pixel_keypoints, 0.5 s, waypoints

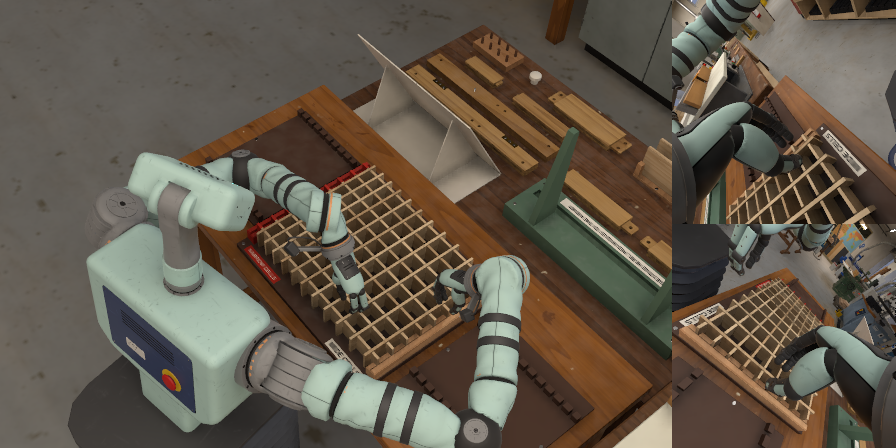R 217 156 1684, -4 66 75, -60 -61 51, 20, tips 13 23 104, 18 56 106, 3 56 105. L 25 153 1688, 0 60 80, -60 -64 48, 20, tips 12 -23 104, 18 -56 106, 4 -55 105. Base. Camera 1585, 0 -62 -78

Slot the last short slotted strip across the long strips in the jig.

done
